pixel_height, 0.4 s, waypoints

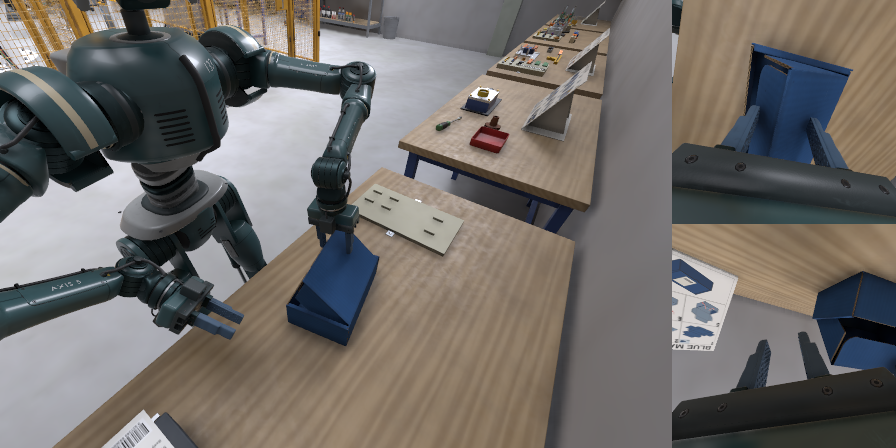R -177 554 313, 90 37 -24, 8 40 91, 36. L 25 551 534, 11 99 -2, 92 -11 -38, 60. Base. Camera 697, 3 67 74, 100 -5 0

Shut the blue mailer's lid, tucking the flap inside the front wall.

R188342143472480504500 L331251117490501475499 B500500500
